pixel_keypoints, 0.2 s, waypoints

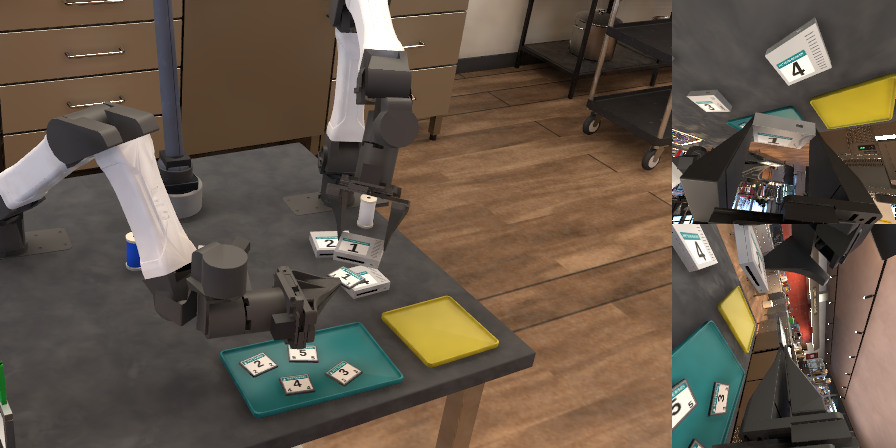R -5 83 1315, 94 -8 34, 11 -85 -51, 2. L 42 23 1453, -21 98 3, 97 21 -13, 69. Camera 857, 11 -85 -51

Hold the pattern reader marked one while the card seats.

R416596509496590508498574510 L565400496567522492518497501
